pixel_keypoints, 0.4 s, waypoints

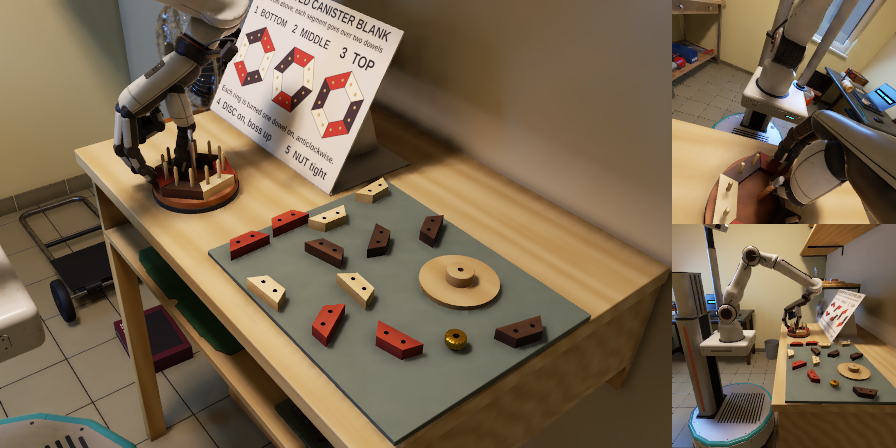R -298 -96 1200, 4 90 44, -94 19 -30, 25, tips 22 42 177, 34 88 178, 9 88 177, -14 61 80, -31 59 72. Base. Camera 661, 2 -82 -57

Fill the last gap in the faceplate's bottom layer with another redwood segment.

R312261468339364471307371469t500497500i500505500m500505500r500498503l500498504 B500500500
